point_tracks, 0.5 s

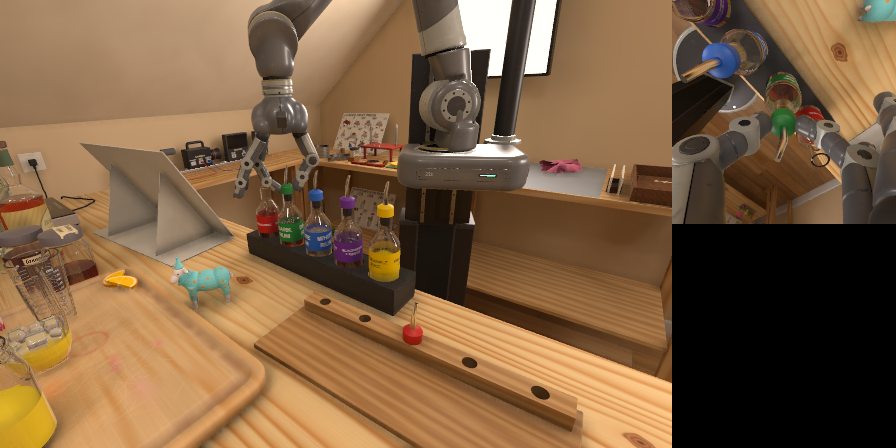R -108 -89 713, 3 93 37, -99 8 -12, 21, tips 0 -24 175, 30 97 176, 0 21 177, -30 95 176. Base. Camera 373, -3 -93 -37
0: (279.8, 124.1, 0.668)
1: (294.9, 181.0, 0.715)
2: (275.6, 182.4, 0.710)
3: (0.000, -0.024, 0.175)
4: (0.030, 0.097, 0.176)
5: (0.000, 0.021, 0.177)
6: (-0.030, 0.095, 0.176)
base: (0.000, 0.000, 0.000)

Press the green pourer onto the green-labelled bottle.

0: (280.8, 129.9, 0.672)
1: (292.2, 186.4, 0.719)
2: (279.9, 187.3, 0.715)
3: (0.000, -0.005, 0.168)
5: (0.000, -0.008, 0.164)
